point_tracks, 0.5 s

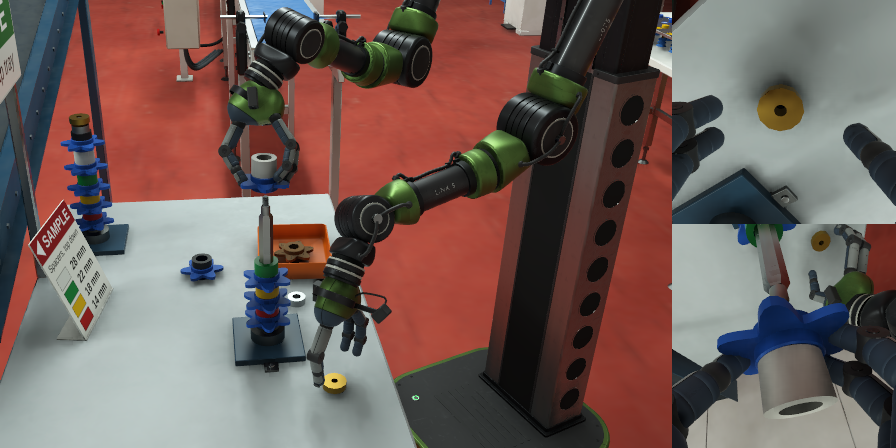R -118 -76 1200, 9 99 -11, 100 -9 -2, 45, tips 0 -30 145, 12 36 147, -12 27 145. L 0 217 1205, -3 89 46, -52 38 -76, 80, tips 0 49 145, 12 -48 147, -12 -48 147. Base. Camera 809, 3 -89 -46
0: (254.9, 101.2, 1.213)
1: (240.5, 176.8, 1.200)
2: (281.0, 173.1, 1.199)
3: (0.000, -0.030, 0.145)
4: (0.012, 0.036, 0.147)
5: (-0.012, 0.027, 0.145)
10: (337.0, 295.9, 1.150)
11: (317.8, 376.4, 1.167)
12: (350.7, 343.9, 1.243)
13: (0.000, 0.049, 0.145)
14: (0.012, -0.048, 0.147)
15: (-0.012, -0.048, 0.147)
base: (0.000, 0.000, 0.000)

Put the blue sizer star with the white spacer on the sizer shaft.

0: (256.3, 102.9, 1.209)
1: (246.5, 178.3, 1.196)
2: (277.7, 175.4, 1.195)
3: (0.000, -0.014, 0.141)
4: (0.012, 0.016, 0.143)
5: (-0.012, 0.019, 0.144)
10: (337.0, 295.8, 1.150)
11: (317.7, 376.3, 1.167)
12: (350.7, 343.8, 1.243)
